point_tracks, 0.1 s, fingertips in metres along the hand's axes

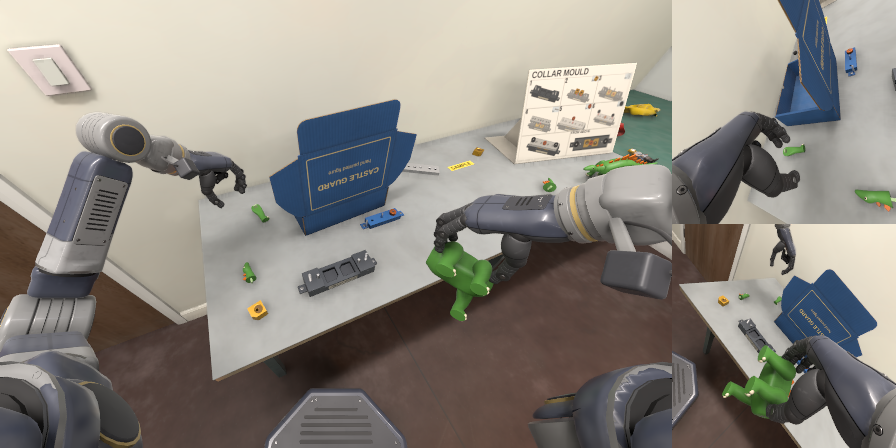R 201 55 369, 0 66 75, -71 -53 47, 69, tips 13 6 124, 21 88 125, 4 91 125, -12 83 121, -28 85 109. L -255 -69 577, 2 63 78, -52 67 -53, 44, tips 15 -18 124, 24 -76 125, 7 -76 125, -10 -40 66, -21 -39 60. Base. Head 0 49. Camera 1371, 0 -66 -75
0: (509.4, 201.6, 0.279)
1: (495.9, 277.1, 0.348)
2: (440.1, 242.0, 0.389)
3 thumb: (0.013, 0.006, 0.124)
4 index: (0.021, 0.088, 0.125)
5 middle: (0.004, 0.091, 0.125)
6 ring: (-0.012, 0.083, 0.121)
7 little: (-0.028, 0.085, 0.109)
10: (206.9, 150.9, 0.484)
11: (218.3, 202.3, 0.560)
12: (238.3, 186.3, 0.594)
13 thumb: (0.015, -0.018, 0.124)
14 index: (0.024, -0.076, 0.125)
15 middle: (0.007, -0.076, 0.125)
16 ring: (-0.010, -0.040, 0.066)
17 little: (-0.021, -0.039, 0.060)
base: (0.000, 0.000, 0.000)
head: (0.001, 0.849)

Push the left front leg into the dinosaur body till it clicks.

0: (501.7, 212.0, 0.292)
1: (485.3, 279.6, 0.365)
2: (440.7, 250.8, 0.399)
3 thumb: (0.015, 0.029, 0.122)
4 index: (0.020, 0.073, 0.124)
5 middle: (0.005, 0.082, 0.124)
6 ring: (-0.012, 0.084, 0.121)
10: (210.3, 158.4, 0.497)
11: (221.0, 207.7, 0.574)
12: (240.6, 191.6, 0.607)
13 thumb: (0.015, -0.017, 0.124)
15 middle: (0.007, -0.077, 0.125)
head: (0.003, 0.850)
